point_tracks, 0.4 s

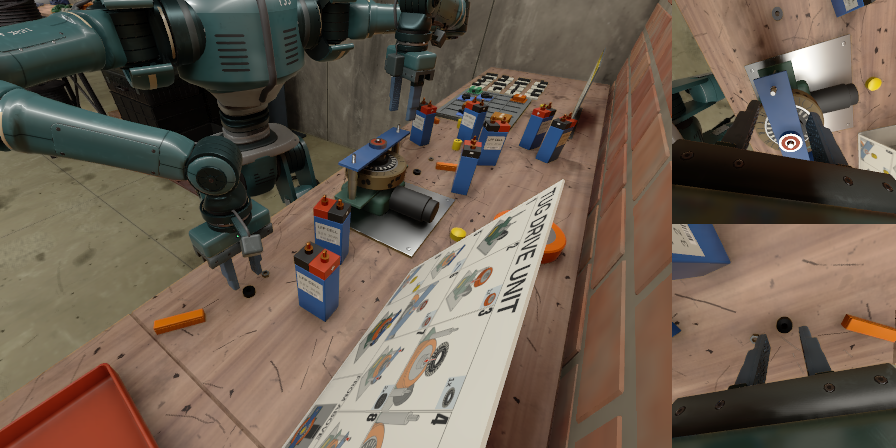R -156 86 529, -1 77 64, -67 47 -58, 35. L 149 -257 694, -1 77 64, 42 58 -70, 56. Base. Camera 1315, 1 -77 -64
0: (229.1, 218.5, 0.452)
1: (256.9, 264.4, 0.545)
2: (229.7, 282.6, 0.513)
10: (410.1, 48.5, 0.618)
11: (411.3, 114.5, 0.668)
12: (392.0, 103.6, 0.720)
base: (0.000, 0.000, 0.000)

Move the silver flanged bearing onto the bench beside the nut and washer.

0: (229.1, 218.7, 0.452)
1: (256.9, 264.4, 0.545)
2: (229.7, 282.7, 0.513)
10: (388.3, 57.8, 0.582)
11: (391.1, 126.8, 0.632)
12: (372.8, 114.3, 0.685)
